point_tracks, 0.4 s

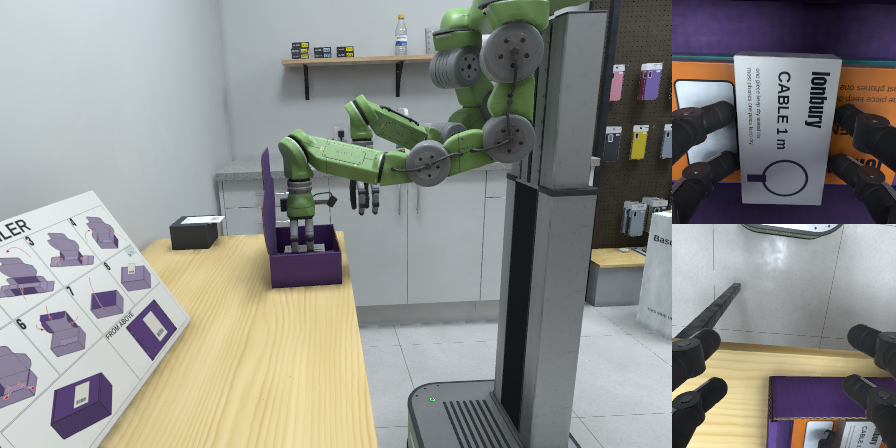R 77 -47 1245, 4 98 19, 16 18 -97, 79, tips 18 -47 147, 18 48 147, -18 48 147, -18 -48 146. L -84 66 1142, 3 97 26, 8 25 -96, 62, tips 18 39 146, 18 -38 146, -18 -39 146, -18 40 146. Base. Camera 404, -4 -96 -26
0: (361.7, 161.9, 1.222)
1: (359.2, 203.3, 1.293)
2: (367.3, 208.5, 1.197)
3: (0.018, -0.047, 0.147)
4: (0.018, 0.048, 0.147)
5: (-0.018, 0.048, 0.147)
6: (-0.018, -0.048, 0.146)
10: (299.5, 202.6, 1.111)
11: (302.0, 254.3, 1.102)
12: (301.8, 244.3, 1.181)
13: (0.018, 0.039, 0.146)
14: (0.018, -0.038, 0.146)
15: (-0.018, -0.039, 0.146)
16: (-0.018, 0.040, 0.146)
base: (0.000, 0.000, 0.000)

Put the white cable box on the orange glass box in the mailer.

0: (361.5, 161.9, 1.222)
1: (359.1, 203.3, 1.293)
2: (367.2, 208.5, 1.197)
3: (0.018, -0.048, 0.147)
4: (0.018, 0.048, 0.146)
5: (-0.018, 0.047, 0.146)
10: (299.2, 198.9, 1.108)
11: (302.0, 250.9, 1.097)
12: (301.7, 240.7, 1.180)
13: (0.018, 0.040, 0.146)
14: (0.018, -0.042, 0.147)
15: (-0.018, -0.043, 0.147)
16: (-0.018, 0.039, 0.146)
